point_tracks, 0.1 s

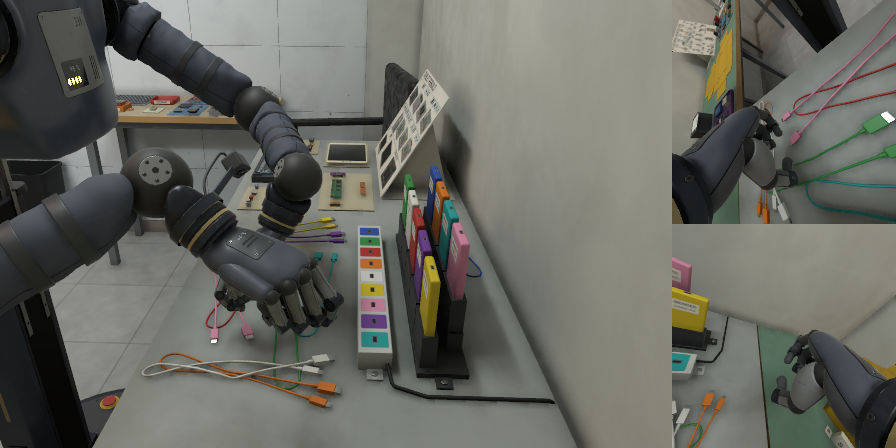R -34 115 568, 29 87 41, 85 -4 -53, 11, tips 18 28 106, 18 66 108, 6 44 74, -10 40 66, -22 39 60. L -124 136 818, 19 95 24, 95 -23 19, 22, tips 16 -21 107, 17 -72 108, 6 -43 74, -10 -40 66, -21 -39 60. Base. Camera 1265, 1 -90 -44
0: (267.0, 233.9, 0.519)
1: (292.8, 326.0, 0.576)
2: (315.9, 327.9, 0.560)
3: (0.018, 0.028, 0.106)
4: (0.018, 0.066, 0.108)
5: (0.006, 0.044, 0.074)
6: (-0.010, 0.040, 0.066)
7: (-0.022, 0.039, 0.060)
10: (239.9, 236.9, 0.789)
11: (270.2, 304.8, 0.822)
12: (244.2, 311.8, 0.814)
13: (0.016, -0.021, 0.107)
14: (0.017, -0.072, 0.108)
15: (0.006, -0.043, 0.074)
16: (-0.010, -0.040, 0.066)
17: (-0.021, -0.039, 0.060)
base: (0.000, 0.000, 0.000)

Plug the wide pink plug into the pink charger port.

0: (267.1, 234.2, 0.519)
1: (292.9, 326.2, 0.576)
2: (316.1, 328.2, 0.560)
4: (0.017, 0.065, 0.108)
7: (-0.021, 0.039, 0.060)
10: (239.9, 236.1, 0.785)
11: (264.5, 305.9, 0.817)
12: (244.9, 310.5, 0.811)
13: (0.017, -0.030, 0.106)
14: (0.018, -0.067, 0.107)
16: (-0.010, -0.040, 0.065)
17: (-0.021, -0.039, 0.059)
